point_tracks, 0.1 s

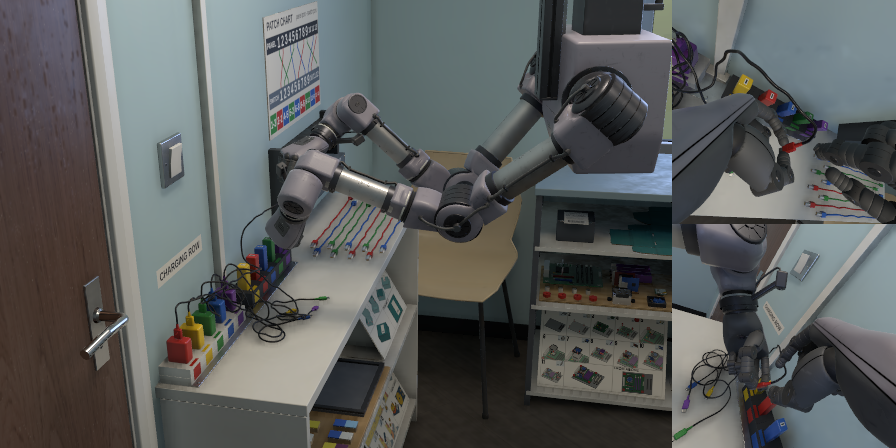R -91 -67 1817, -21 98 7, -72 -10 -68, 14, tips 15 26 124, 22 66 126, 5 43 74, -11 40 66, -27 37 59. L -92 0 1825, 34 2 94, 73 -64 -24, 0, tips 15 -35 108, 22 -56 109, 5 -45 62, -12 -42 56, -28 -40 51. Base. Camera 785, -3 -94 -34
0: (305.1, 139.9, 1.809)
1: (299.9, 194.0, 1.829)
2: (288.3, 192.0, 1.805)
3: (0.015, 0.026, 0.124)
4: (0.022, 0.066, 0.126)
5: (0.005, 0.043, 0.074)
6: (-0.011, 0.040, 0.066)
7: (-0.027, 0.037, 0.059)
10: (272.0, 221.9, 1.712)
11: (297.2, 220.3, 1.822)
12: (290.7, 226.0, 1.827)
13: (0.015, -0.035, 0.108)
14: (0.022, -0.056, 0.109)
15: (0.005, -0.045, 0.062)
16: (-0.012, -0.042, 0.056)
17: (-0.028, -0.040, 0.051)
base: (0.000, 0.000, 0.000)

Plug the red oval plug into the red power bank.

0: (304.8, 140.4, 1.808)
1: (298.7, 194.3, 1.826)
2: (289.0, 192.7, 1.807)
3: (0.015, 0.030, 0.123)
4: (0.021, 0.060, 0.124)
5: (0.005, 0.044, 0.074)
10: (272.0, 221.9, 1.712)
11: (297.2, 220.3, 1.822)
12: (290.8, 226.0, 1.827)
13: (0.016, -0.039, 0.106)
14: (0.021, -0.052, 0.107)
